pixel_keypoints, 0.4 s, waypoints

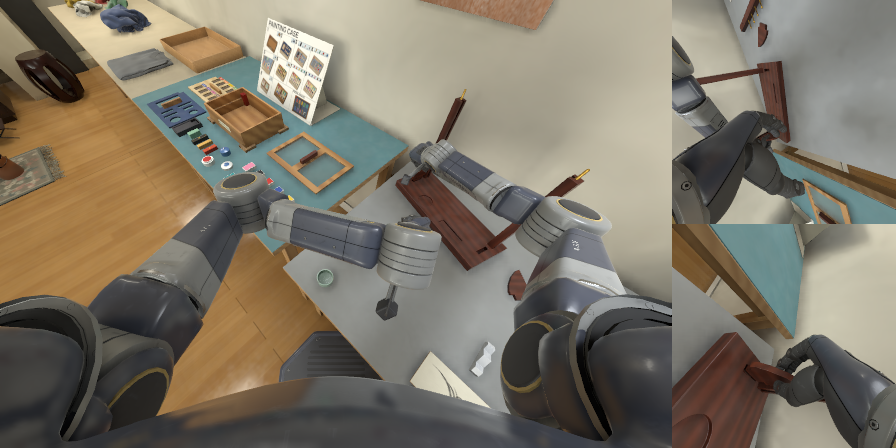R 321 -210 827, 50 23 84, -42 -78 47, 6, tips 15 35 124, 24 55 125, 6 56 125, -10 43 56, -22 42 51. L 120 19 509, -33 -25 91, -91 -16 -37, 82, tips 15 2 124, 24 -95 126, 6 -95 125, -10 -41 66, -22 -39 60. Base. Head 0 57. Camera 674, 0 -54 -84

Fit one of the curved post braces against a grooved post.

R578393509585418511583415505t501510496i499494498m500496498r500500500l500500500 L587539501530506498570516503t500500500i500500500m500500500l500500500 B500500500 E500499
